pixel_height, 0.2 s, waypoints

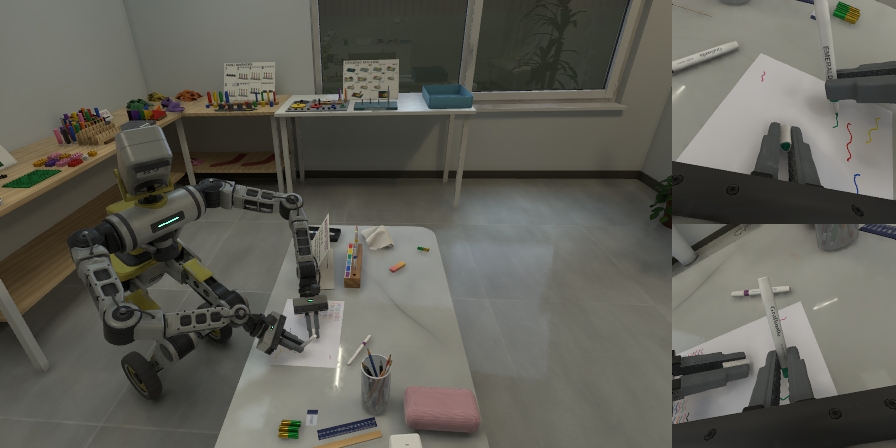R -140 877 832, 81 58 -3, -17 18 -97, 10. L -103 903 901, 11 66 -74, -99 0 -15, 10. Base. Camera 919, -2 49 87, 100 4 0

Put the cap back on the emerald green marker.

R297347041500500500490 L313335010501500500490 B500500500
